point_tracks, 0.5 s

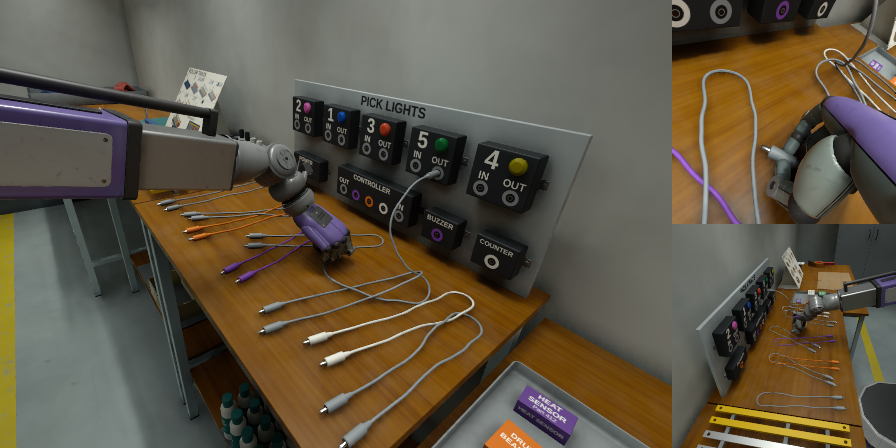R -11 68 725, -1 73 68, 89 33 -33, 0, tips 18 38 104, 19 57 102, 7 32 72, -8 28 66, -17 31 57. Base. Camera 390, 6 -89 -46
0: (330.0, 212.4, 0.643)
1: (325.7, 253.1, 0.728)
2: (333.9, 256.5, 0.722)
3: (0.018, 0.038, 0.104)
4: (0.019, 0.057, 0.102)
5: (0.007, 0.032, 0.072)
6: (-0.008, 0.028, 0.066)
7: (-0.017, 0.031, 0.057)
base: (0.000, 0.000, 0.000)

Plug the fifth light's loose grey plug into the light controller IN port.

0: (344.9, 189.9, 0.613)
1: (340.0, 228.6, 0.710)
2: (347.6, 233.4, 0.702)
3: (0.019, 0.051, 0.095)
4: (0.021, 0.046, 0.096)
5: (0.007, 0.032, 0.069)
6: (-0.008, 0.028, 0.061)
7: (-0.017, 0.031, 0.055)
